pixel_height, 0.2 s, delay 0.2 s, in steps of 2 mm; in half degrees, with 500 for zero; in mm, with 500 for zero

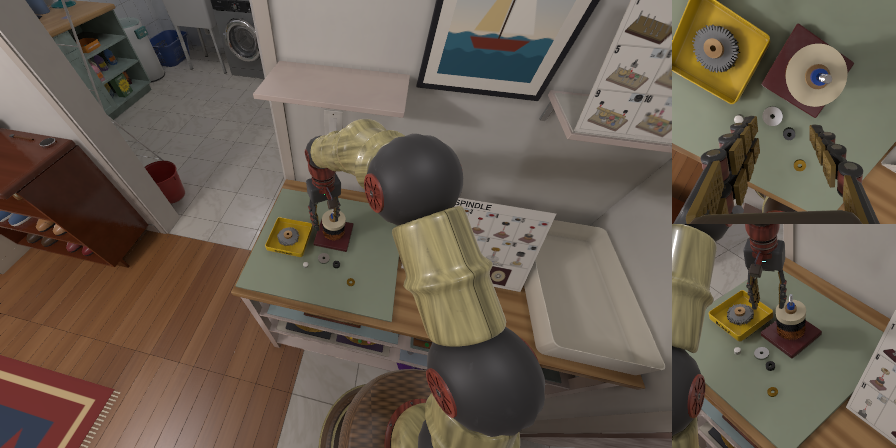R -32 730 572, 1 100 1, 93 -1 36, 57. Camera 1769, 0 80 60, 100 0 0

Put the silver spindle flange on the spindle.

R322240479499500501500
